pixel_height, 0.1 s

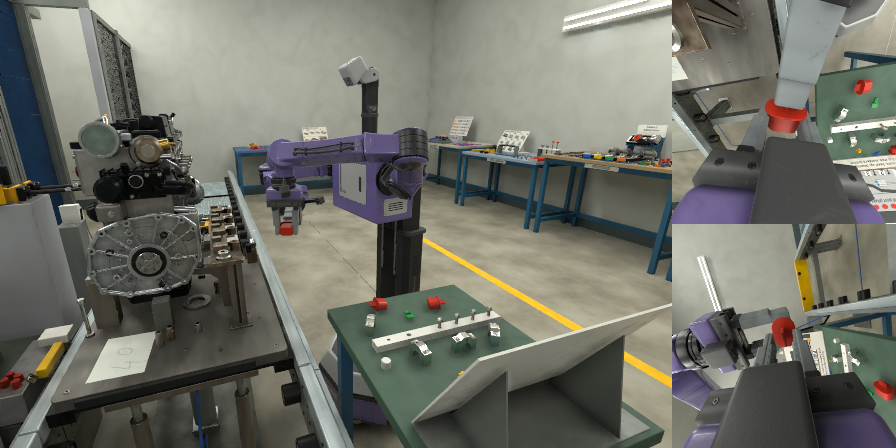R -146 314 1010, -2 15 -99, 0 99 15, 26. L -147 321 960, 0 100 0, 100 0 -2, 41. Base. Camera 587, -1 30 95, 100 2 0

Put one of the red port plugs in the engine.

R287224271500500500500 L286229267500500500490 B500500500
